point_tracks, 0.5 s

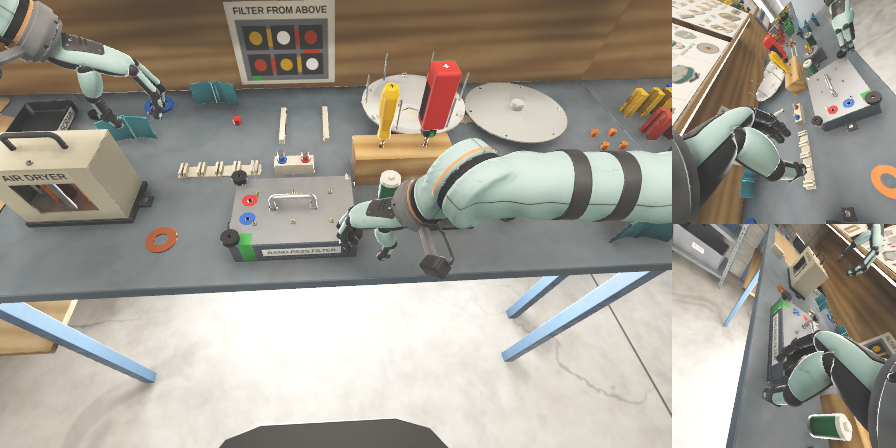R 44 36 501, -1 59 81, -89 -37 26, 36, tips 12 13 104, 20 64 105, 6 60 104. L -287 -156 475, -1 59 80, -87 39 -30, 40, tips 13 -13 105, 20 -66 105, 5 -66 105. Base. Head -3 46. Camera 1348, 1 -59 -81
0: (371.9, 194.9, 0.403)
1: (381.1, 254.3, 0.493)
2: (347.2, 239.9, 0.508)
3: (0.012, 0.013, 0.104)
4: (0.020, 0.064, 0.105)
5: (0.006, 0.060, 0.104)
10: (84.9, 24.1, 0.379)
11: (112.3, 120.4, 0.466)
12: (156.5, 108.2, 0.484)
13: (0.013, -0.013, 0.105)
14: (0.020, -0.066, 0.105)
15: (0.005, -0.066, 0.105)
base: (0.000, 0.000, 0.000)
head: (-0.048, 0.801)

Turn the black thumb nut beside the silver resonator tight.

0: (375.2, 171.4, 0.431)
1: (385.8, 232.8, 0.520)
2: (349.9, 218.6, 0.536)
3: (0.013, 0.013, 0.104)
4: (0.020, 0.066, 0.105)
5: (0.006, 0.068, 0.106)
10: (85.8, 24.4, 0.381)
11: (112.7, 120.2, 0.469)
12: (157.0, 108.0, 0.487)
15: (0.005, -0.067, 0.105)
head: (-0.047, 0.801)
